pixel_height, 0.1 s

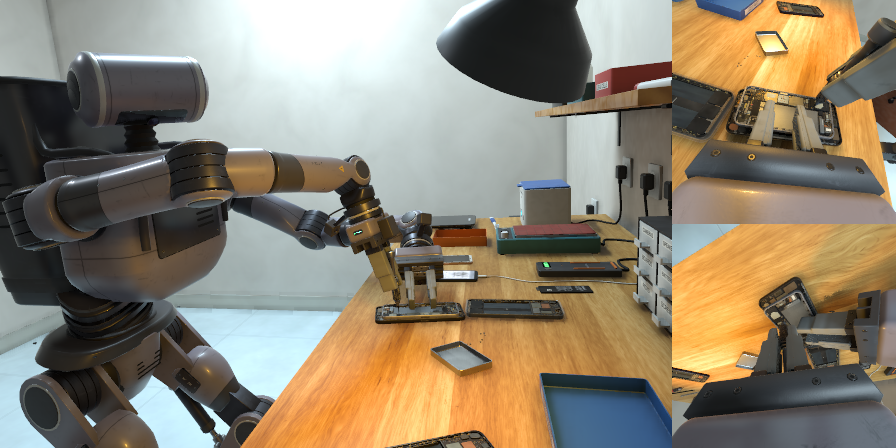R 77 269 836, 28 94 -17, 48 1 88, 13. L 133 313 853, -11 49 -87, -99 0 13, 28. Camera 339, -2 18 98, 100 9 0

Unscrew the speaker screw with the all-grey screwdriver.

R390283068500457502490 L421302019502500500500
